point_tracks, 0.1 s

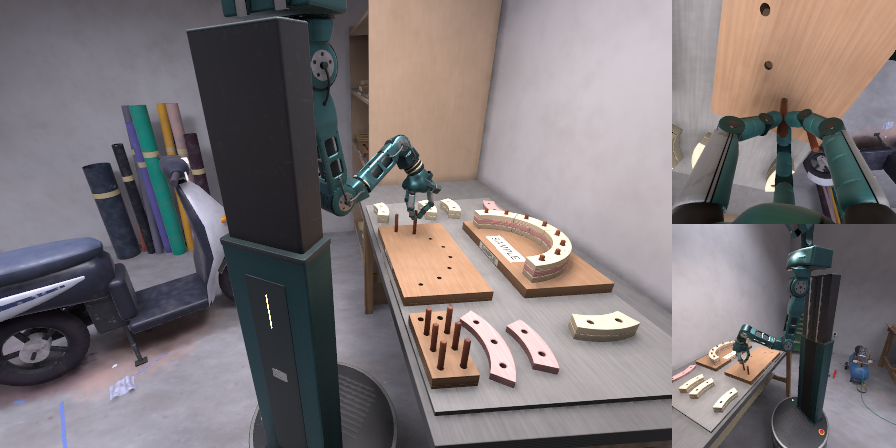R 269 -30 1102, 4 90 43, -100 0 9, 6, tips 0 -12 151, 9 5 151, -10 6 151. Base. Camera 573, -5 -90 -43
0: (416.9, 180.1, 1.050)
1: (418.4, 214.1, 1.101)
2: (410.7, 214.1, 1.103)
3: (0.000, -0.012, 0.151)
4: (0.009, 0.005, 0.151)
5: (-0.010, 0.006, 0.151)
base: (0.000, 0.000, 0.000)

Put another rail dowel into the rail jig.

0: (416.9, 180.6, 1.051)
1: (419.3, 214.5, 1.101)
2: (409.8, 214.6, 1.104)
3: (0.000, 0.007, 0.140)
4: (-0.016, -0.009, 0.132)
5: (0.015, -0.008, 0.132)
